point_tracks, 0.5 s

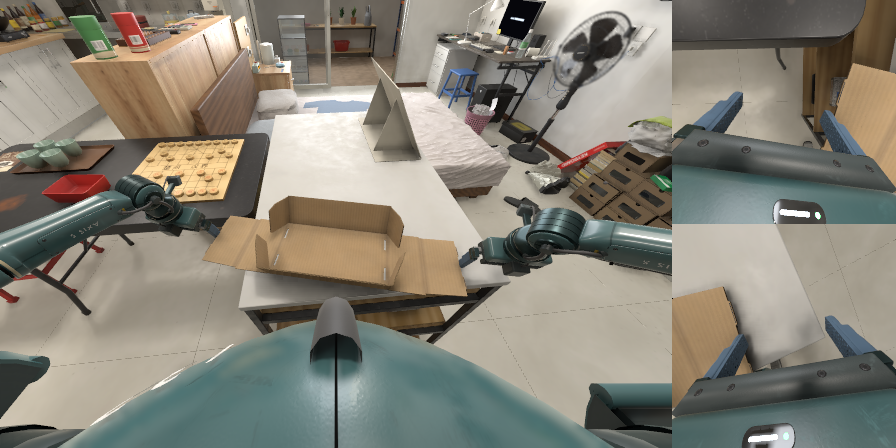R 377 102 553, 9 43 90, 99 8 -14, 108. L -398 23 646, -1 41 91, 99 14 -6, 109. Base. Head 0 48. Camera 505, 0 -67 -74
0: (519.0, 248.1, 0.445)
1: (460.0, 261.5, 0.562)
2: (516.4, 266.9, 0.544)
10: (169.1, 211.8, 0.537)
11: (218.3, 234.0, 0.642)
12: (175.8, 227.6, 0.650)
base: (0.000, 0.000, 0.000)
head: (0.001, 0.836)

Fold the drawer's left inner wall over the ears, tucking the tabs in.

0: (520.5, 232.6, 0.416)
1: (456.8, 249.8, 0.532)
2: (516.4, 255.3, 0.516)
10: (168.5, 198.9, 0.503)
11: (221.3, 224.6, 0.607)
12: (176.4, 218.1, 0.617)
